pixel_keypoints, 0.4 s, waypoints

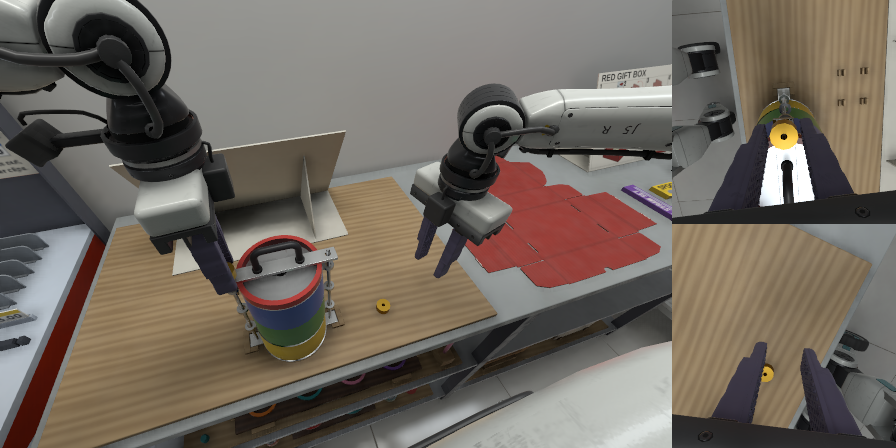R 171 66 490, 0 70 71, 53 60 -60, 36. L -148 62 362, 0 71 71, -36 -66 66, 34. Base. Head -21 45. Camera 533, 0 -71 -71

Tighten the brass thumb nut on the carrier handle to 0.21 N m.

R615479500583537500606569500 L353465501387556480388582523 E505500
